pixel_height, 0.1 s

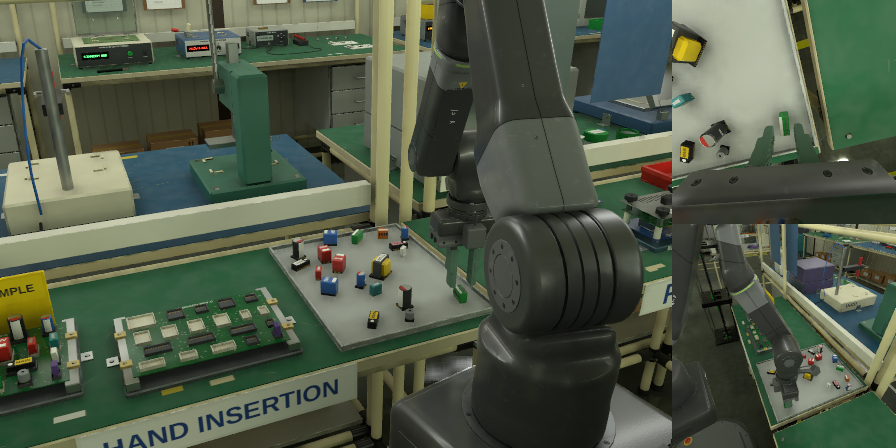R 211 540 954, 0 100 0, 98 0 21, 26. Camera 588, 0 42 91, 100 1 0

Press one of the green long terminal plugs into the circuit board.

R460281038
